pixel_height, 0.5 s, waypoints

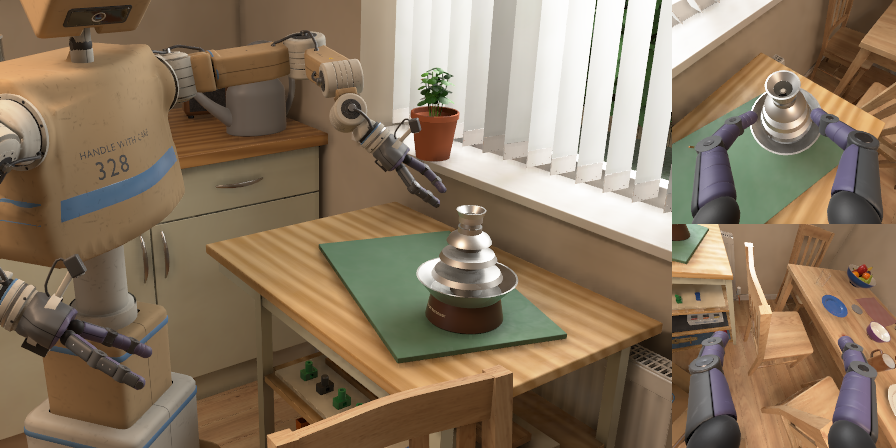R -243 515 847, 87 50 1, 17 -28 -94, 126, tips 0 -74 146, 0 74 147. L 202 498 1461, 75 64 -19, -27 3 -96, 63, tips 0 40 146, 0 -40 146. Base. Camera 776, 0 36 93, 100 -1 0

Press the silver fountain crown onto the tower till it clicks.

R137363261500500500500 L414181299500500501501t500501500i500500500 B500500500
